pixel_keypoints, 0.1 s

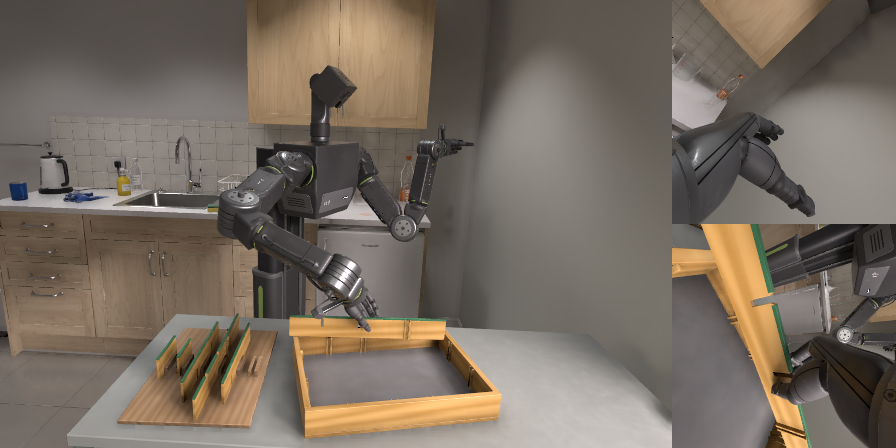R 69 233 1007, 51 82 27, -17 -21 96, 1, tips 13 33 105, 18 47 106, 4 46 106, -10 44 103, -23 42 92. L 491 -304 1664, 99 -3 13, 14 25 -96, 81, tips 13 10 103, 18 -89 104, 3 -90 105, -11 -90 102, -24 -88 86. Base. Camera 578, 3 -97 -24

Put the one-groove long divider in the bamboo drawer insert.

R510593494537654505535651498t499508497i499495499m499498499r500499500l500501500 L597379500633380500622377500 B500500500
